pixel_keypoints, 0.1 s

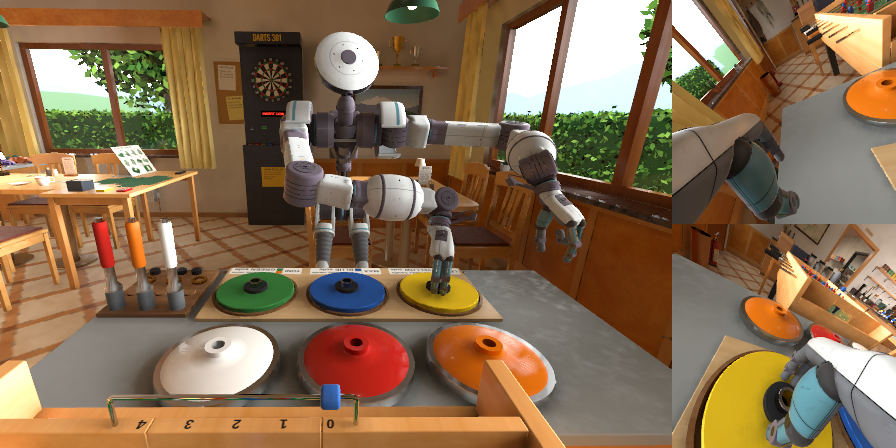R 318 177 975, 0 96 29, -33 27 -90, 70, tips 21 12 153, 30 102 155, 5 102 155. L 616 77 904, -1 95 30, -35 -28 89, 35, tips 21 -20 153, 21 -96 155, 8 -54 93. Base. Camera 505, 1 -96 -29

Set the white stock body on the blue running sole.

R607529499603573506602595492t500494500i500509500m501509500 L725478500705533504727545496t500500500i500500500m500500500
